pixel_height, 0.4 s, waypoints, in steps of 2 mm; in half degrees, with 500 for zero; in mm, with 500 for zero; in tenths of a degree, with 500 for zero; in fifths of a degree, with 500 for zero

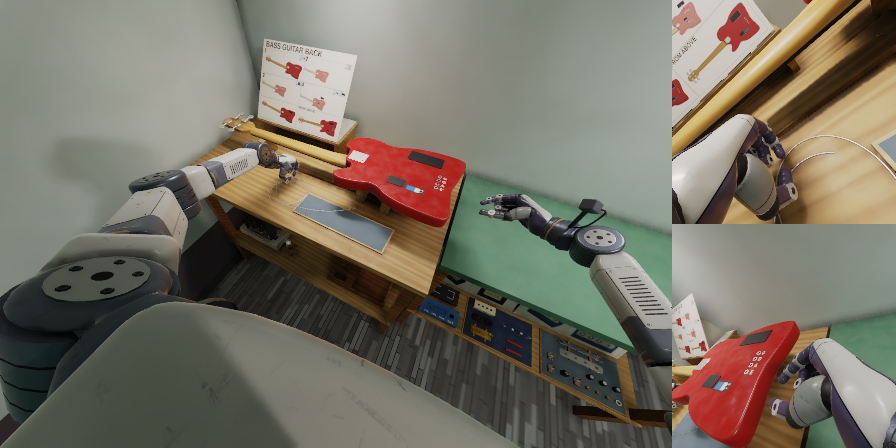R 418 472 414, -84 41 36, 40 0 92, 10, tips 15 29 125, 16 65 125, 6 44 74, -10 40 66, -21 39 59. L -182 623 704, 3 100 6, -49 7 -87, 5, tips 17 -33 106, 18 -61 108, 6 -43 74, -10 -40 66, -22 -39 59. Base. Head 26 53. Camera 1440, 0 80 60, 100 0 0

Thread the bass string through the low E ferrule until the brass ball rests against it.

R485206484500500500501t500500500i499500501m500500500r500500500l500500500 L294182398500507500499i500500500m500500500r500501499l501500500 B500500500 E499500
